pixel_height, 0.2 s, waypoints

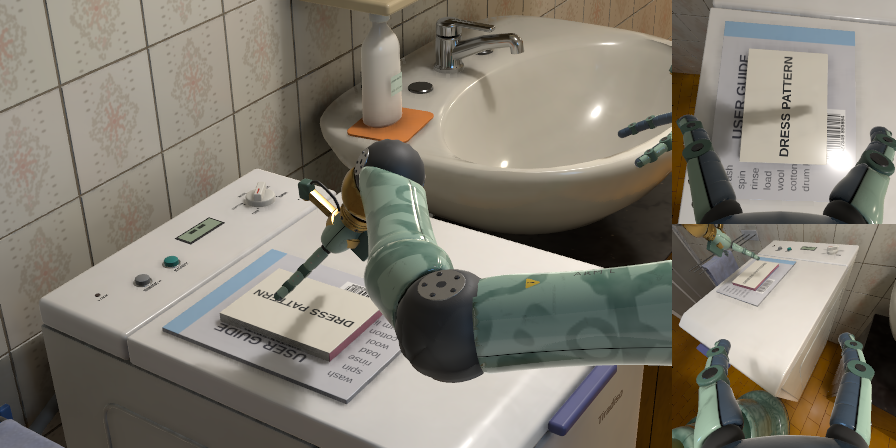R 307 551 1142, -88 47 -1, 4 11 99, 83, tips 0 -50 96, 0 49 97. L -55 624 1025, -48 81 34, 57 0 82, 83, tips 0 69 83, 0 -67 86. Camera 701, -2 49 87, 100 5 0

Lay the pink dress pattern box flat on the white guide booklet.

R633145150500500500500 L333255106500500500500t500499501i500498498
